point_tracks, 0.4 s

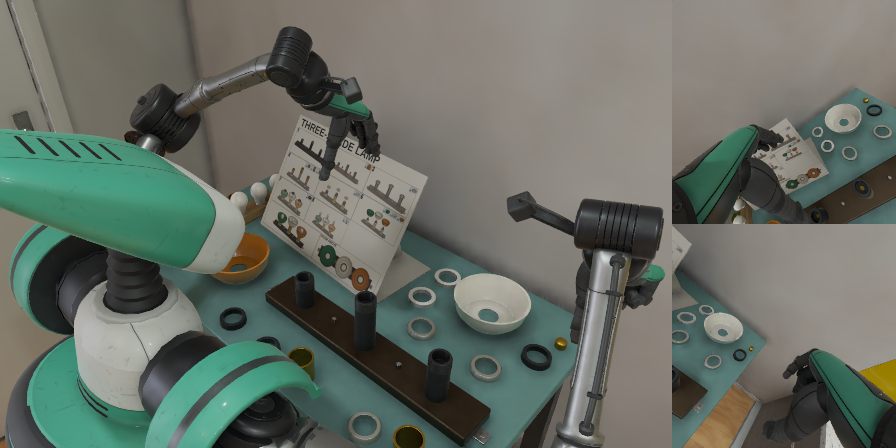R 324 114 699, 1 82 57, 66 -43 62, 45, tips 15 4 125, 15 84 125, 6 44 74, -10 40 66, -21 39 60. L 23 -105 915, 1 82 57, -71 41 -57, 96, tips 15 12 123, 21 -106 124, 4 -106 125, -13 -107 122, -28 -104 102. Base. Camera 823, -1 -82 -57
0: (616.4, 236.0, 0.632)
1: (580.6, 326.7, 0.679)
2: (599.7, 299.3, 0.719)
3: (0.015, 0.004, 0.125)
4: (0.015, 0.084, 0.125)
5: (0.006, 0.044, 0.074)
6: (-0.010, 0.040, 0.066)
7: (-0.021, 0.039, 0.060)
10: (349.1, 90.8, 0.847)
11: (323.9, 172.5, 0.882)
12: (372.4, 148.3, 0.948)
13: (0.015, 0.012, 0.123)
14: (0.021, -0.106, 0.124)
15: (0.004, -0.106, 0.125)
16: (-0.013, -0.107, 0.122)
17: (-0.028, -0.104, 0.102)
base: (0.000, 0.000, 0.000)

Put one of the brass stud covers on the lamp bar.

0: (604.1, 245.3, 0.733)
1: (578.3, 320.4, 0.786)
2: (585.5, 302.6, 0.816)
3: (0.015, 0.021, 0.125)
4: (0.015, 0.073, 0.125)
10: (349.5, 91.2, 0.847)
11: (324.2, 172.7, 0.883)
12: (372.7, 148.6, 0.949)
